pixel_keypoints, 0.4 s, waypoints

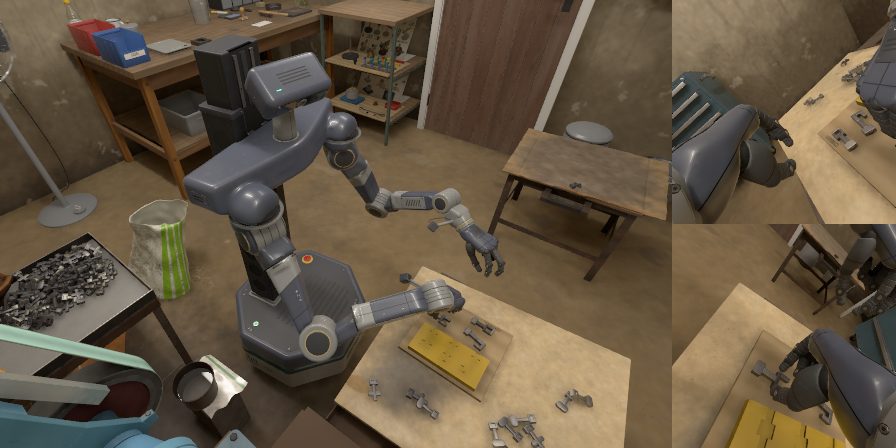R 309 262 1076, 2 74 67, 66 -52 55, 10, tips 15 29 125, 15 65 126, 6 44 74, -10 40 66, -21 39 60. L 445 139 1086, 27 90 35, -53 -17 83, 28, tips 14 -32 124, 22 -63 126, 5 -85 125, -9 -40 59, -21 -38 54. Base. Camera 1424, -2 -74 -67

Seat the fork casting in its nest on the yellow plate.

R608596521598636520604627519t500500500i500500500m500500500r500500500l500500501 L640515500637563504653571497t500500500i500500500m501500500r500500500l500500500 B500500500
